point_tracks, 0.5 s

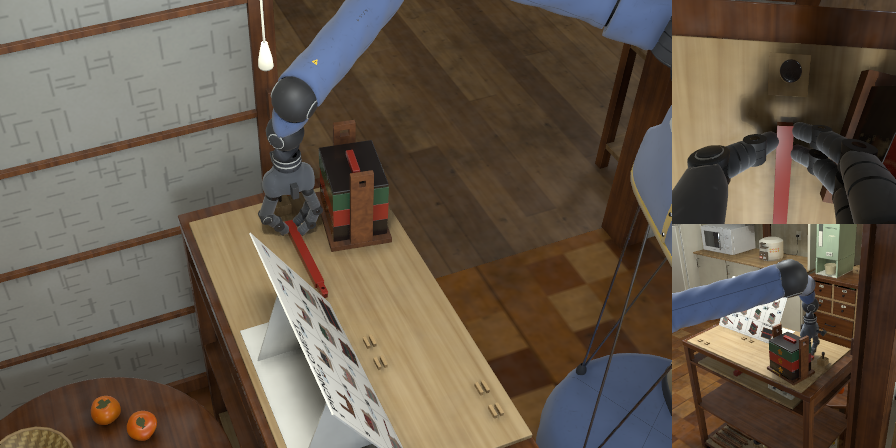R -98 2 2060, 1 71 70, 93 -26 25, 14, tips 0 -18 175, 15 19 177, -15 19 177. Base. Camera 1478, -1 -71 -70
0: (287.7, 183.7, 1.976)
1: (283.0, 226.2, 2.056)
2: (297.7, 222.1, 2.064)
3: (0.000, -0.018, 0.175)
4: (0.015, 0.019, 0.177)
5: (-0.015, 0.019, 0.177)
base: (0.000, 0.000, 0.000)

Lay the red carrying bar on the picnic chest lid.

0: (286.7, 167.2, 1.944)
1: (285.1, 210.1, 2.025)
2: (293.8, 207.7, 2.030)
3: (0.000, 0.001, 0.166)
4: (0.015, 0.003, 0.171)
5: (-0.015, 0.003, 0.171)
base: (0.000, 0.000, -0.001)
